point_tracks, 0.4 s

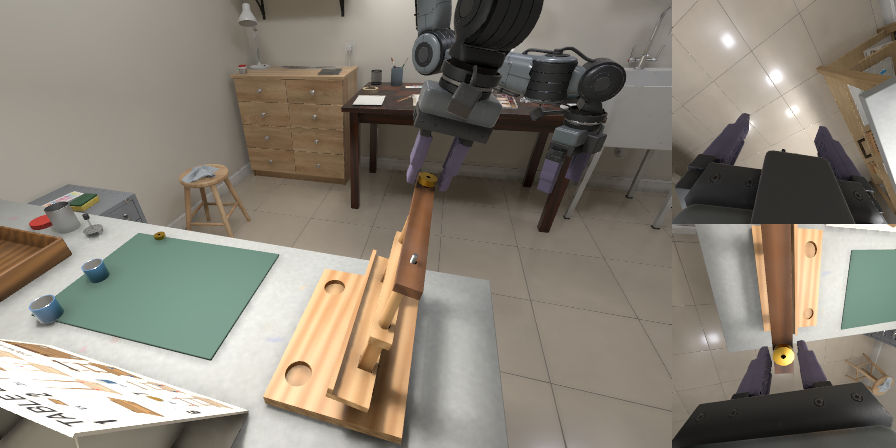R 136 -70 480, -18 77 61, -97 -24 2, 37. L 501 -98 728, 4 83 56, -87 30 -39, 94. Base. Camera 513, -4 -83 -56
0: (461.2, 92.5, 0.408)
1: (446.4, 179.9, 0.480)
2: (408.5, 170.7, 0.481)
10: (579.4, 125.9, 0.661)
11: (543.3, 186.0, 0.706)
12: (573.9, 173.2, 0.750)
base: (0.000, 0.000, 0.000)

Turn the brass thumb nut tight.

0: (460.6, 91.4, 0.407)
1: (437.8, 170.5, 0.497)
2: (415.9, 178.8, 0.463)
10: (579.5, 125.8, 0.661)
11: (543.4, 185.8, 0.706)
12: (574.0, 173.0, 0.750)
